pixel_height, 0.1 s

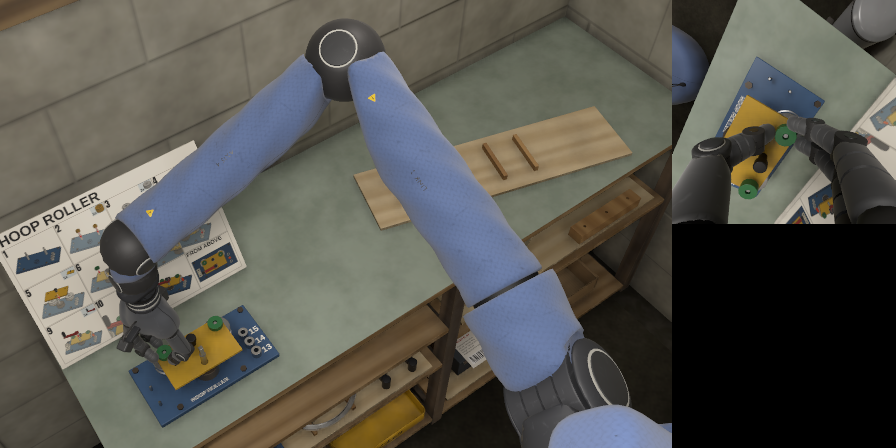R -345 1326 738, 0 100 -1, -89 0 45, 19, tips 0 -23 177, 15 13 176, -15 25 179. Base. Camera 1407, -1 79 62, 100 2 0

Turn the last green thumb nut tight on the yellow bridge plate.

R163348083500501500509t500496500i500510501m500504500 B500500500
